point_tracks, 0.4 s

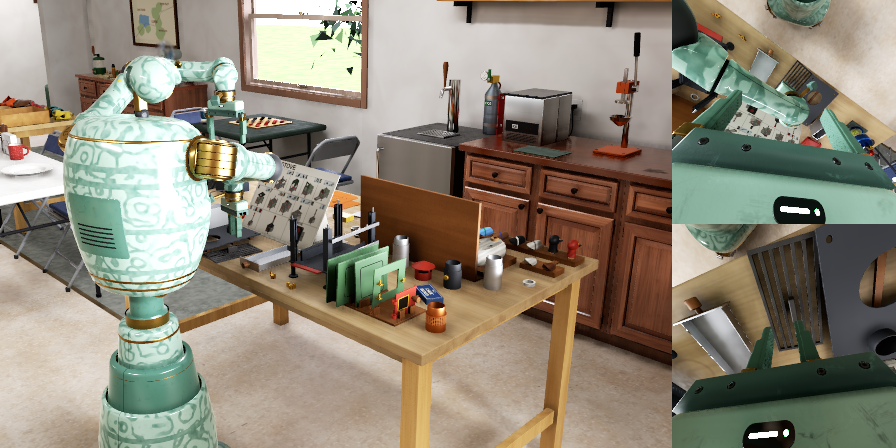R -354 30 2464, 1 95 30, -62 -23 75, 30. L -353 -279 2260, 0 95 31, -90 -13 42, 110. Base. Camera 872, 0 -95 -31
0: (233.0, 198.7, 2.428)
1: (238.4, 233.2, 2.445)
2: (231.1, 229.8, 2.483)
10: (224.3, 99.7, 2.223)
11: (209.6, 135.3, 2.287)
12: (243.1, 138.6, 2.233)
base: (0.000, 0.000, 0.000)

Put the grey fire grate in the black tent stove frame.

0: (230.2, 198.7, 2.434)
1: (235.5, 233.0, 2.452)
2: (228.3, 229.6, 2.489)
10: (224.5, 99.7, 2.223)
11: (209.7, 135.4, 2.287)
12: (243.3, 138.7, 2.233)
